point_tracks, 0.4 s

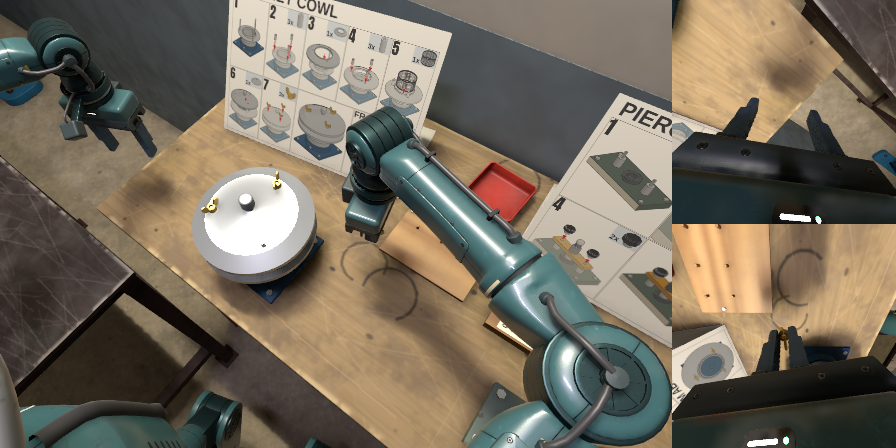R 60 9 649, 5 49 87, -40 81 -43, 13. L -374 -142 760, 5 49 87, -97 -17 15, 68. Base. Camera 690, -5 -49 -87
0: (375.9, 184.7, 0.545)
1: (377.2, 220.0, 0.656)
2: (369.6, 237.1, 0.642)
10: (93.6, 95.0, 0.655)
11: (108.4, 141.8, 0.766)
12: (151.8, 148.6, 0.753)
base: (0.000, 0.000, 0.000)

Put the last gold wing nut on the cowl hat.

0: (312.2, 172.1, 0.496)
1: (321.6, 212.8, 0.607)
2: (319.2, 230.4, 0.593)
10: (93.5, 94.9, 0.655)
11: (108.4, 141.7, 0.766)
12: (151.8, 148.5, 0.753)
